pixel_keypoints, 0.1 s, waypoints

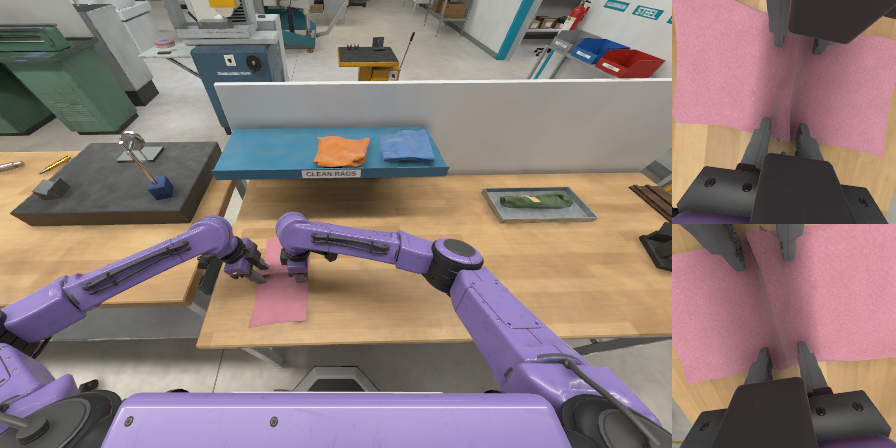R -103 145 668, -5 61 79, -3 -79 61, 36. L -219 146 664, 31 59 75, 2 78 -62, 35. Base. Head 0 52. Camera 630, 0 -62 -79

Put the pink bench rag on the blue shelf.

R461541505464582508465562500 L400543504424583508427562499 B500500500
